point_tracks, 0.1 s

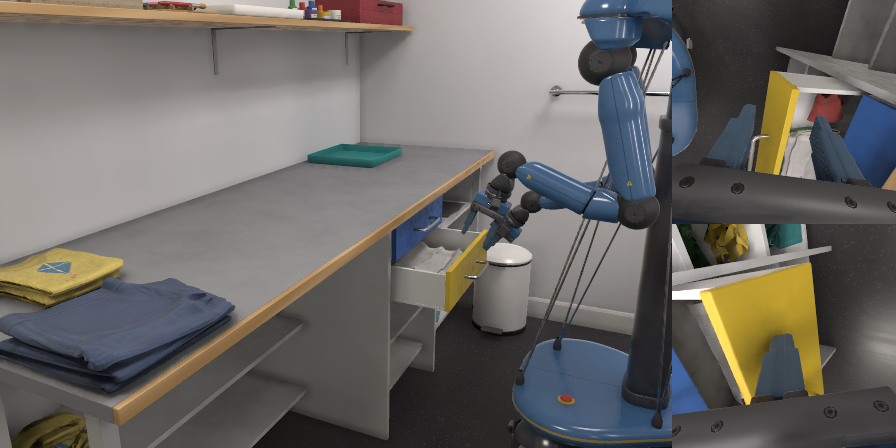R 532 78 2049, -54 68 50, 71 69 -17, 0. L 396 31 1646, -32 84 43, -83 -47 30, 57. Base. Camera 1273, -2 -96 -29
0: (509.9, 221.9, 1.988)
1: (484.3, 243.1, 2.050)
2: (488.5, 247.1, 2.047)
10: (493.8, 197.2, 1.594)
11: (463.0, 227.4, 1.658)
12: (487.5, 240.3, 1.635)
base: (0.000, 0.000, 0.000)

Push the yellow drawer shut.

0: (502.4, 222.6, 2.001)
1: (475.7, 242.1, 2.063)
2: (479.7, 246.2, 2.060)
10: (493.3, 197.3, 1.595)
11: (462.6, 227.6, 1.659)
12: (487.1, 240.4, 1.636)
